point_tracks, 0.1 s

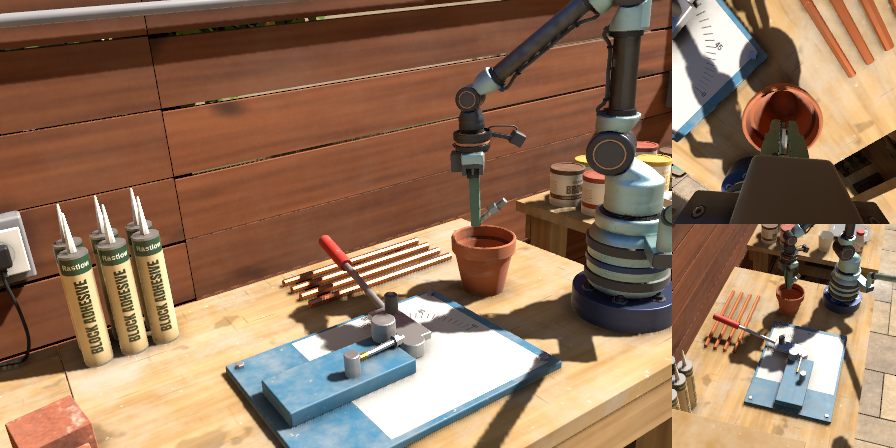R 271 -11 1179, 12 94 33, 25 -35 90, 9. Camera 561, -8 -93 -35
0: (472.3, 157.2, 1.139)
1: (474.6, 220.0, 1.166)
2: (475.2, 214.8, 1.192)

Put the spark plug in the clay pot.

0: (471.5, 164.0, 1.143)
1: (474.0, 225.6, 1.174)
2: (474.4, 221.9, 1.192)
